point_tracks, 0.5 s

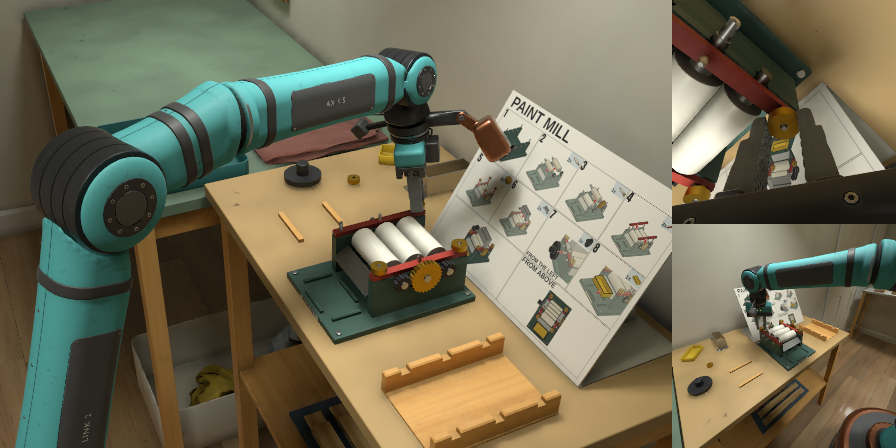R 138 -41 1404, 15 84 52, 14 -54 83, 23. Camera 844, 1 -84 -55
0: (409.1, 135.6, 1.342)
1: (415.5, 205.6, 1.386)
2: (416.9, 192.5, 1.422)

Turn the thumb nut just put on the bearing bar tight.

0: (418.9, 131.3, 1.356)
1: (411.2, 199.3, 1.405)
2: (422.7, 198.6, 1.407)
